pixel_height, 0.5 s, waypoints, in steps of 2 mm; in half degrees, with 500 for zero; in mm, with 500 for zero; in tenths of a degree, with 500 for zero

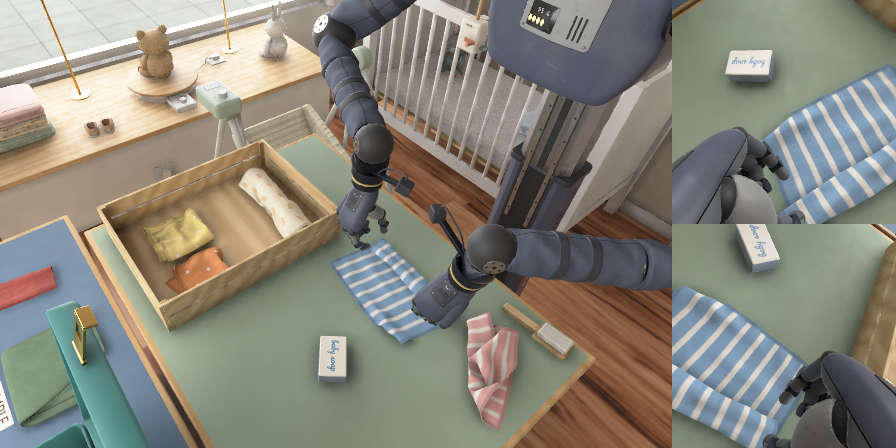R 105 728 659, 45 87 18, -72 48 -50, 20, tips 15 23 124, 15 71 125, 6 43 75, -10 40 66, -21 40 60. L 211 731 503, 27 85 45, 76 -47 45, 20, tips 15 -23 124, 15 -71 125, 6 -44 74, -10 -40 66, -22 -39 59. Base. Camera 1604, 2 72 69, 100 -3 0

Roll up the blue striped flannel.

R346249430468504547499t500500500i500500500m500500500r500500500l499500499 L393308430476504552501t500500500i500500500m500500500r500500500l500500500 B500500500
